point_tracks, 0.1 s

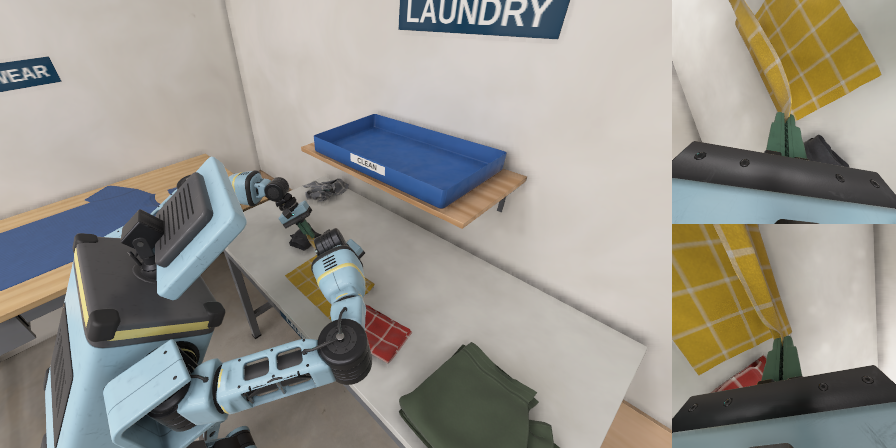R 63 148 1048, 37 45 81, 68 -73 9, 2. L -95 42 1214, 54 79 30, -83 43 36, 2. Base. Camera 860, -6 -80 -59
0: (341.6, 255.5, 0.950)
1: (352.5, 271.8, 1.047)
2: (357.1, 266.7, 1.049)
10: (290.7, 208.3, 1.178)
11: (307.1, 235.4, 1.218)
12: (311.8, 233.0, 1.210)
base: (0.000, 0.000, 0.000)

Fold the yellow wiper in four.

0: (336.0, 263.2, 0.949)
1: (348.6, 277.8, 1.046)
2: (352.8, 273.1, 1.047)
10: (286.4, 213.9, 1.176)
11: (303.8, 240.3, 1.217)
12: (308.0, 238.0, 1.209)
